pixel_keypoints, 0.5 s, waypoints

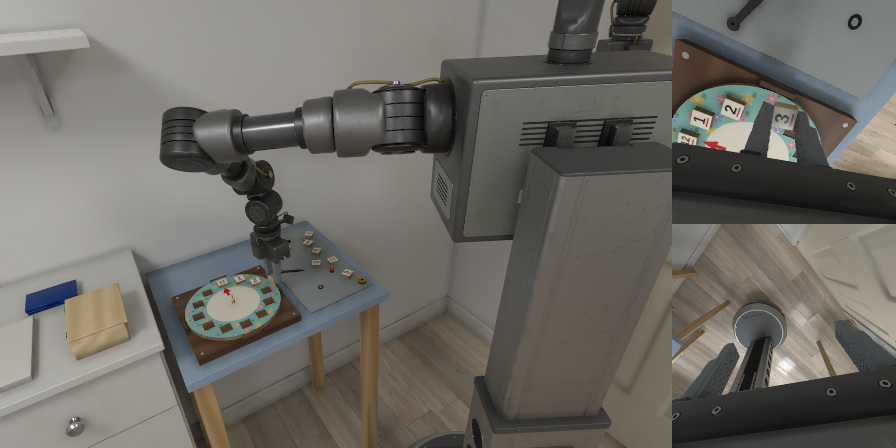R 711 -346 1067, 4 86 50, 100 -5 1, 110. L -168 137 1119, 4 86 50, 69 34 -64, 25. Camera 755, -4 -86 -50

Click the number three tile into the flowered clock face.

R787224500 L423530509429587515427582502
